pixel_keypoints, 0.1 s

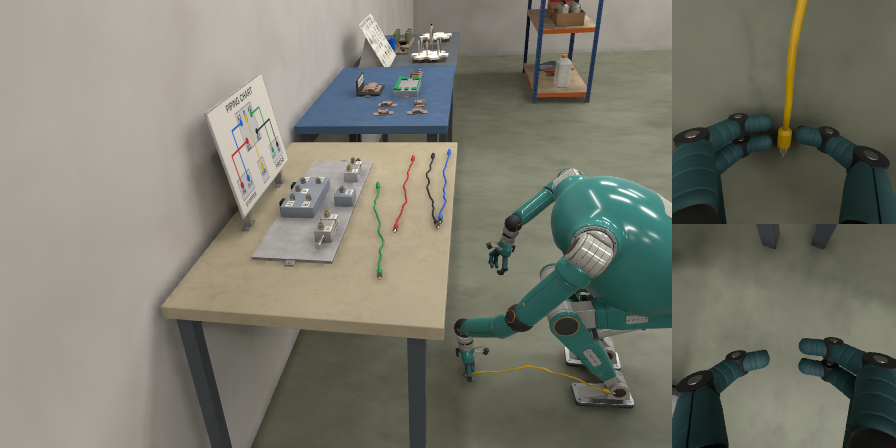R 701 204 2403, -19 88 43, -14 -46 88, 28, tips 0 -23 130, 12 22 131, -12 22 131. L 531 598 2168, 21 88 43, -20 47 -86, 22, tips 0 20 130, 12 -19 131, -12 -19 131. Base. Camera 1604, -8 -88 -48

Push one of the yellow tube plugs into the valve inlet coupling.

R666533500661573498655562502t500499500i500500500m500501500 L629688500632727503632720498t500497500i500503500m500503500 B500500500
